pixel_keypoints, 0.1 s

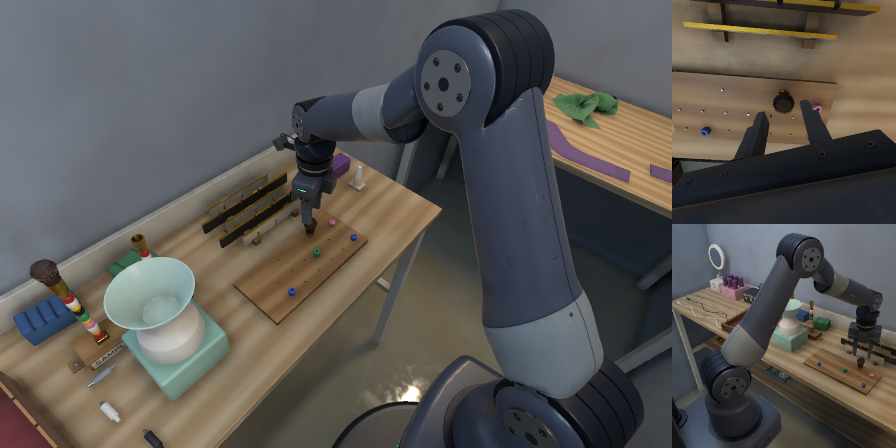R -53 -28 796, -9 68 73, 33 -68 66, 42. Base. Camera 659, 8 -67 -73

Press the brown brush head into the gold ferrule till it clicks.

R477415500469494501480466500 B500500500
